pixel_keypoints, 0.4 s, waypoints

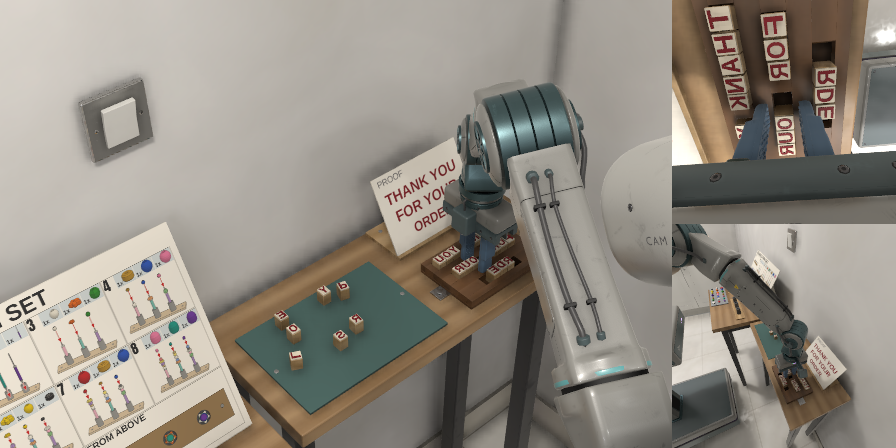R 217 52 1526, 3 77 64, 63 48 -60, 27. Base. Camera 1056, -3 -76 -64

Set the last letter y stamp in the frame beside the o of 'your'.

R631439485615521486638544485 B500500500
